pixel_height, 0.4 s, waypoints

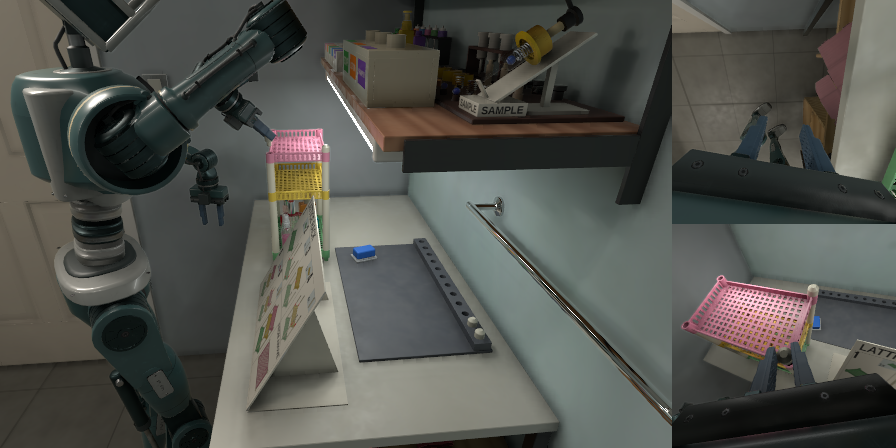R -177 276 1104, 58 70 42, 59 0 -81, 20. L -402 608 1266, 0 100 0, 99 0 -16, 46. Base. Camera 670, 0 44 90, 100 0 0

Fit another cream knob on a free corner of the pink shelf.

R267136384500500500480 L212220062 B500500500
